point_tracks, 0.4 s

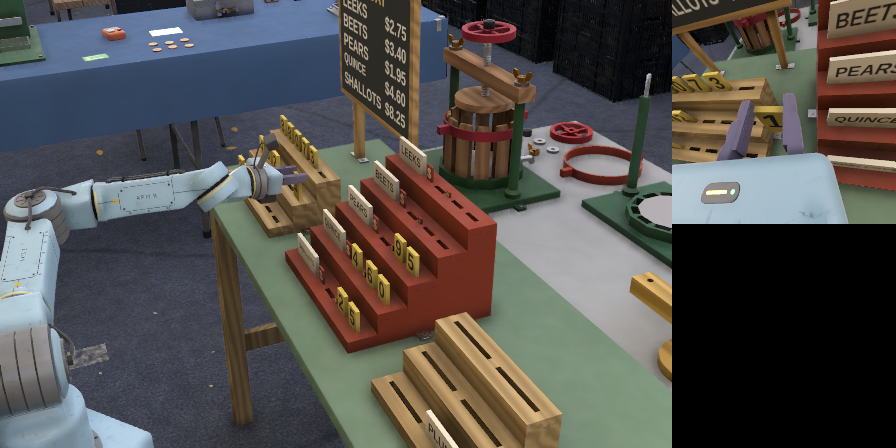R -74 -96 1688, 84 -13 52, 53 40 -75, 33. Base. Camera 893, -3 -88 -48
0: (245.8, 181.9, 1.625)
1: (292.5, 171.4, 1.708)
2: (305.4, 180.8, 1.668)
base: (0.000, 0.000, 0.000)

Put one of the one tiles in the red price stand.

0: (267.9, 191.5, 1.541)
1: (320.4, 183.4, 1.611)
2: (325.7, 187.2, 1.596)
